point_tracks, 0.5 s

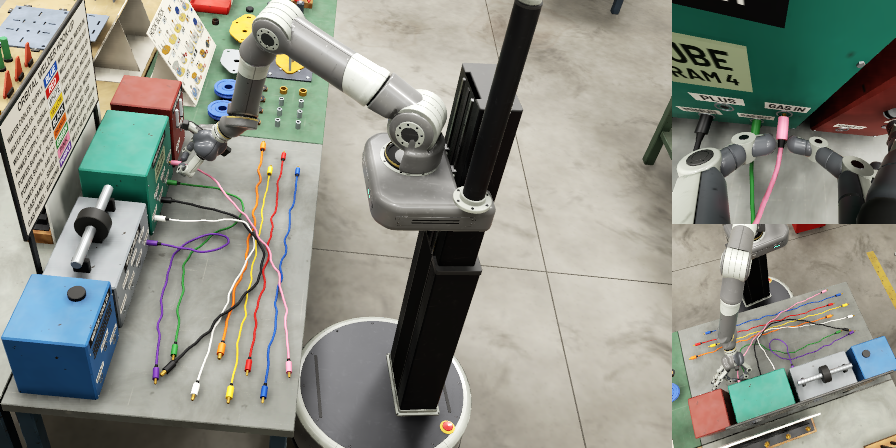R -458 -183 2224, -72 41 56, 5 -77 63, 13, tips 0 -22 159, 30 126 155, 0 14 161, -30 124 157. Base. Camera 1490, 9 -73 -67
0: (206.2, 142.5, 2.157)
1: (180.1, 165.6, 2.214)
2: (182.0, 157.7, 2.235)
3: (0.000, -0.022, 0.159)
4: (0.030, 0.126, 0.155)
5: (0.000, 0.014, 0.161)
6: (-0.030, 0.124, 0.157)
base: (0.000, 0.000, 0.000)

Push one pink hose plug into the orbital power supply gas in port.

0: (208.6, 144.3, 2.157)
1: (182.5, 167.0, 2.215)
2: (184.9, 158.7, 2.237)
3: (0.000, -0.021, 0.158)
4: (0.030, 0.125, 0.157)
5: (0.000, 0.019, 0.161)
6: (-0.030, 0.125, 0.157)
